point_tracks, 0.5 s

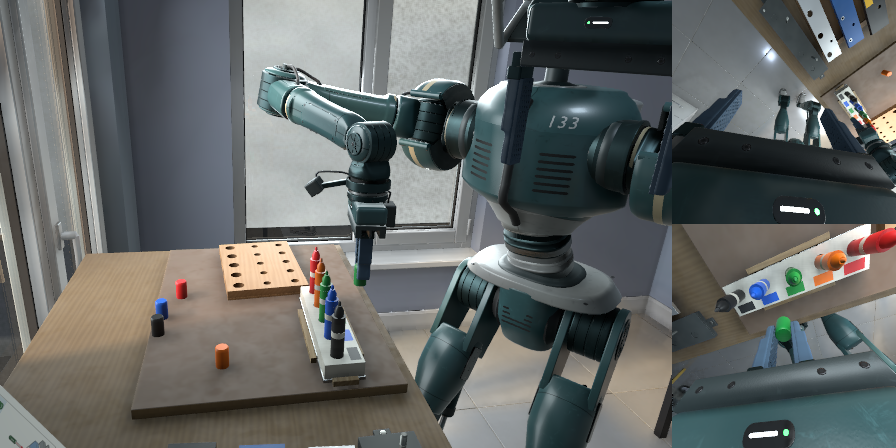R 43 73 846, -5 94 33, -8 -33 94, 20. L 202 -51 425, -5 94 34, -71 -27 65, 110. Base. Camera 509, 4 -94 -34
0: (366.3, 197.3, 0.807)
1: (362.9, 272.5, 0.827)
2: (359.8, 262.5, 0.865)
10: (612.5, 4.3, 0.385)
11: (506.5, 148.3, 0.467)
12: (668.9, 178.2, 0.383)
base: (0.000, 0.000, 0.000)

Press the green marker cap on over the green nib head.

0: (331.0, 179.4, 0.818)
1: (328.3, 252.9, 0.843)
2: (327.1, 245.6, 0.873)
10: (612.2, 4.2, 0.385)
11: (506.3, 148.2, 0.467)
12: (668.7, 178.0, 0.383)
